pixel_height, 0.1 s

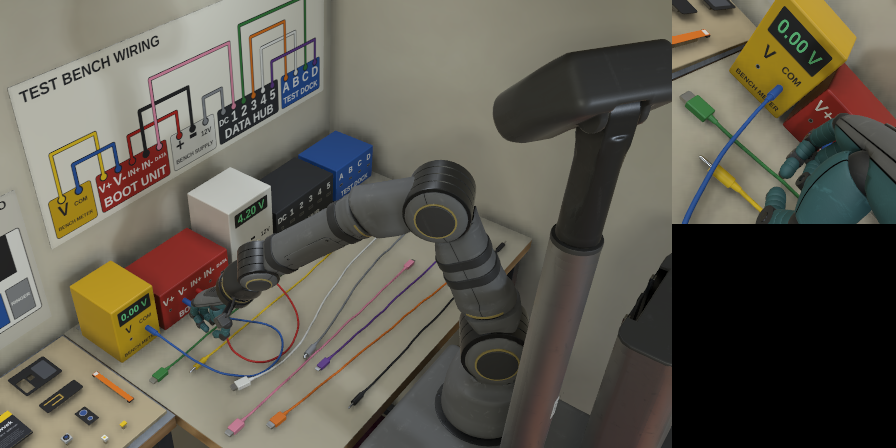R -198 944 921, 1 100 -7, -80 5 60, 4, tips 15 28 90, 15 52 91, 6 36 62. Base. Camera 995, 1 61 80, 100 -2 0

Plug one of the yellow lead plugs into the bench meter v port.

R209346027500500500502t500498500i500502500m500500499
